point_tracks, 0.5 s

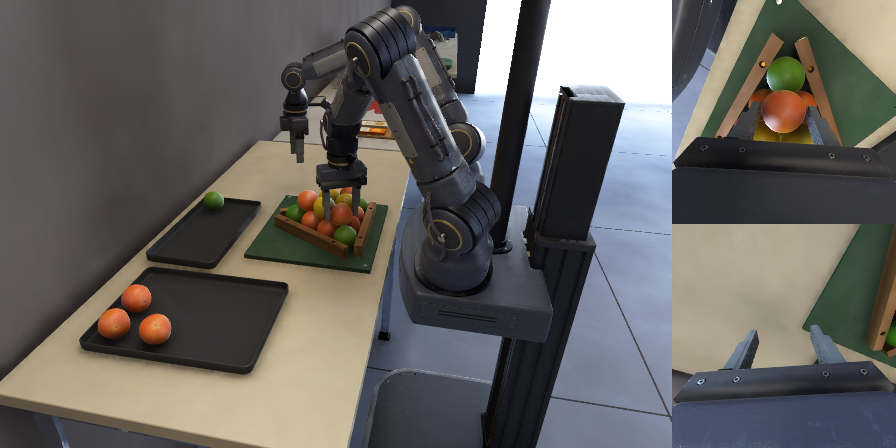R -115 -206 1459, -1 88 48, 29 46 -84, 68. L 12 -29 1199, -1 88 48, -95 14 -27, 60. Base. Camera 628, 1 -88 -48
0: (294.9, 113.0, 1.402)
1: (292.9, 148.1, 1.496)
2: (299.6, 158.3, 1.423)
10: (340.7, 164.5, 1.142)
11: (324.2, 213.0, 1.188)
12: (355.5, 208.6, 1.210)
base: (0.000, 0.000, 0.000)

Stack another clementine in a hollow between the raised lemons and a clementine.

10: (339.8, 155.9, 1.129)
11: (321.6, 205.6, 1.175)
12: (356.4, 200.9, 1.199)
